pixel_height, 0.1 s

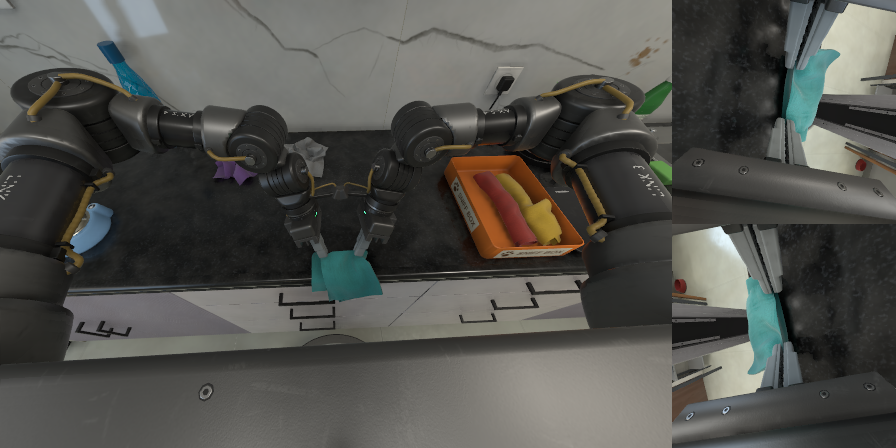R 57 485 252, -27 91 -33, -10 31 94, 3. L -33 485 247, 30 90 -30, 0 -32 -95, 2. Base. Head -3 56. Camera 521, 0 83 56, 100 0 0

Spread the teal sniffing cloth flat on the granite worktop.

R358239032506501500503 L321241032505500501498 B500500500
